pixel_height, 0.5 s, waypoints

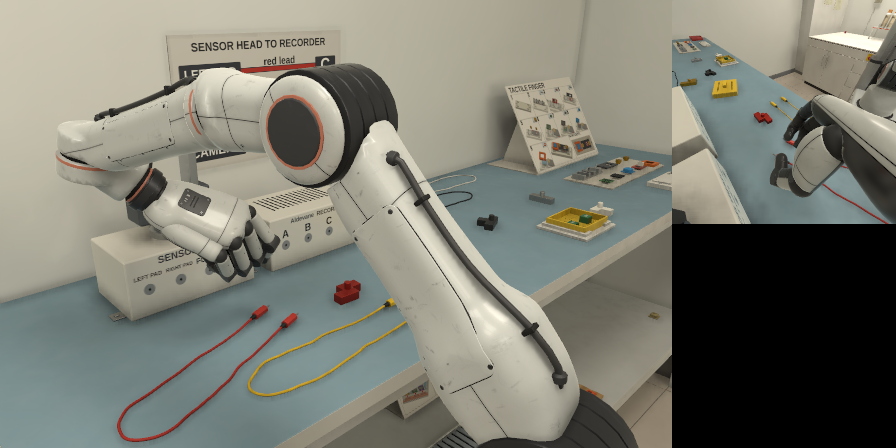R -161 382 861, 15 86 49, 96 -1 -28, 15, tips 24 41 154, 25 92 156, 9 62 106, -14 57 94, -30 56 85. Base. Camera 488, 0 35 94, 100 1 0

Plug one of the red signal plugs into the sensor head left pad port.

R247295040500501500501t500500500i500500500m500500500r500500500l500500500 B500500500
